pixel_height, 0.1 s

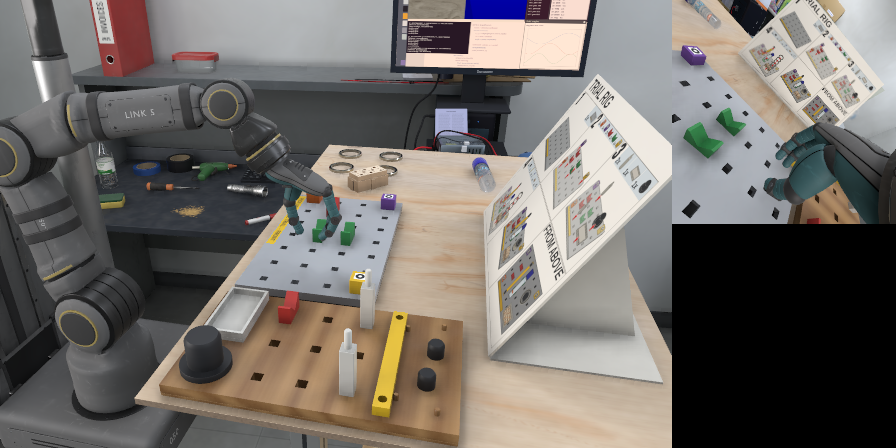R -39 363 717, 1 100 1, 97 -1 -25, 26, tips 13 20 104, 18 59 105, 3 58 105. Base. Camera 438, 0 44 90, 100 1 0

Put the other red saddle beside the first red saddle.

R300257068499499501501t500500500i500500500m500500500
